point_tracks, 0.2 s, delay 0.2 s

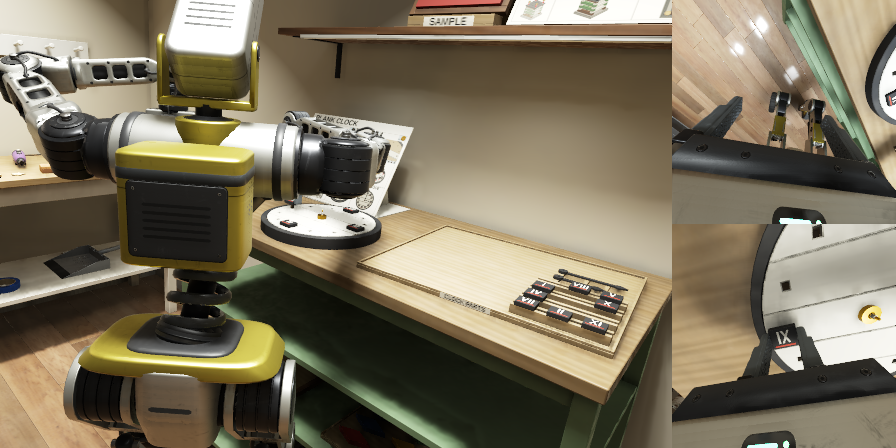R -121 -73 1343, -8 95 29, 73 25 -64, 35. L -375 -142 1114, -8 95 29, 100 8 2, 110. Base. Camera 388, 8 -95 -29
0: (294.0, 154.5, 1.308)
1: (285.2, 195.0, 1.360)
2: (298.3, 199.3, 1.325)
10: (172.6, 109.3, 1.079)
11: (201.6, 164.3, 1.115)
12: (145.5, 159.9, 1.112)
base: (0.000, 0.000, 0.000)

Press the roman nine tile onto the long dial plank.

0: (293.5, 163.5, 1.315)
1: (285.9, 203.8, 1.364)
2: (296.5, 207.5, 1.335)
